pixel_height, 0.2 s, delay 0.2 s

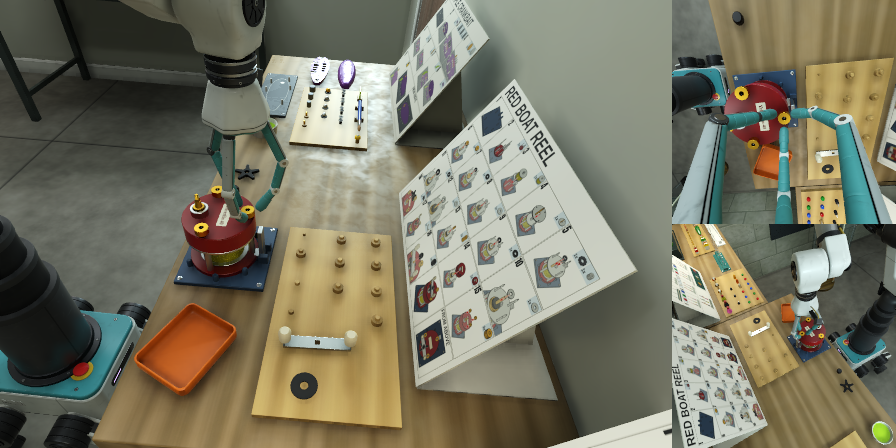R -112 412 476, 0 100 0, 78 0 -62, 25, tips 0 -19 199, 17 9 200, -17 10 199. Base. Camera 530, 4 68 73, 100 -6 0

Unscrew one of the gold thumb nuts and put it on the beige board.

R247208112499577500501t500500500i500500500m500500500 B500500500
